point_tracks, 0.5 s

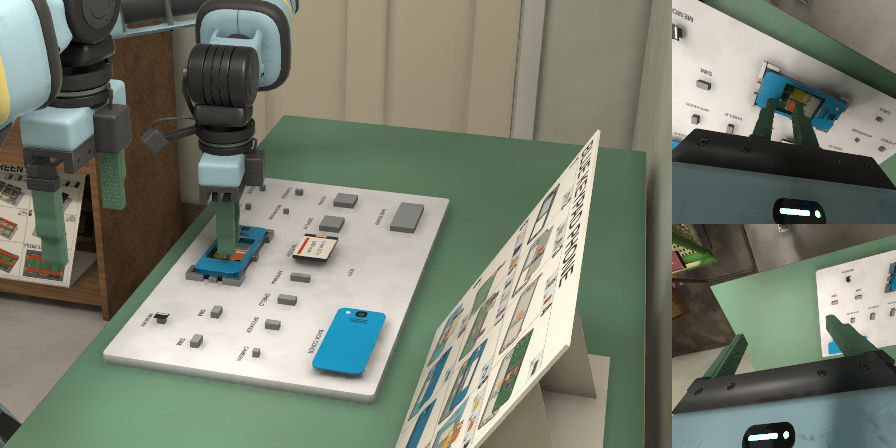R -229 -2 1023, -1 90 44, 25 -42 87, 110. L -131 17 1369, -1 90 44, 7 -44 90, 24. Base. Camera 1468, 1 -90 -44
0: (73.0, 96.6, 0.971)
1: (51.3, 252.8, 0.966)
2: (114.7, 193.0, 1.080)
10: (224.9, 146.0, 1.316)
11: (230.6, 229.2, 1.389)
12: (224.8, 245.4, 1.349)
base: (0.000, 0.000, 0.000)

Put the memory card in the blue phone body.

0: (73.1, 97.0, 0.970)
1: (51.4, 253.2, 0.966)
2: (114.8, 193.3, 1.080)
10: (195.6, 162.2, 1.265)
11: (192.1, 249.3, 1.333)
12: (208.3, 264.1, 1.300)
